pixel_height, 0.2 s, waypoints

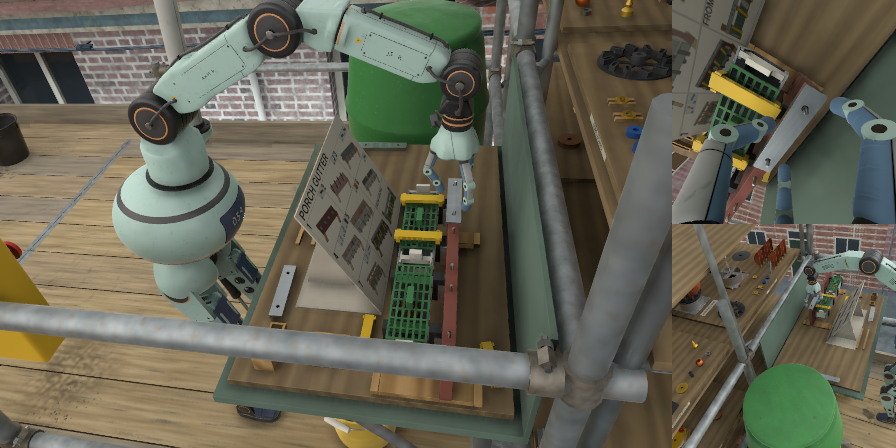R 174 673 874, -4 100 -1, 98 4 -20, 84, tips 0 -20 147, 56 33 147, -56 33 147. Base. Camera 879, -7 65 76, 99 11 0

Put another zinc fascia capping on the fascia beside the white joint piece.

R449178224500500500501t500482500i491495500m509494500 B500500500
